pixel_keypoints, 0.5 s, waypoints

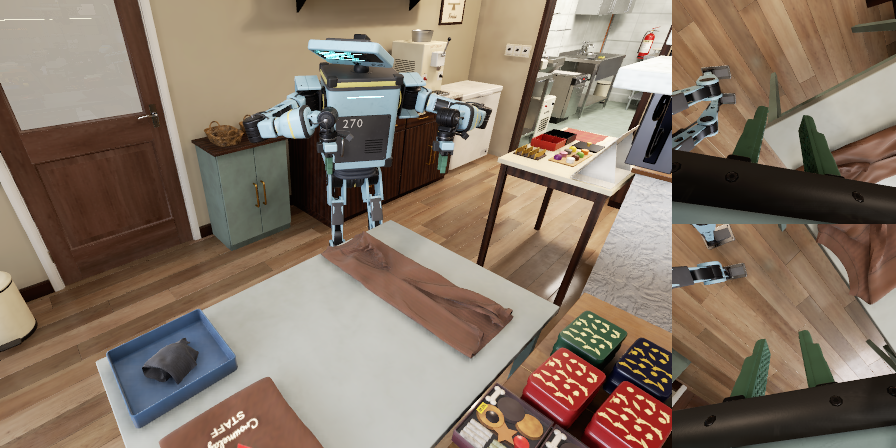R -29 -221 1493, 0 85 52, 20 51 -84, 32. L 439 -231 1537, 1 89 46, -2 46 -89, 34. Base. Camera 1649, 0 -86 -51

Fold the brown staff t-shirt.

R492374500 L607373500 B533417557
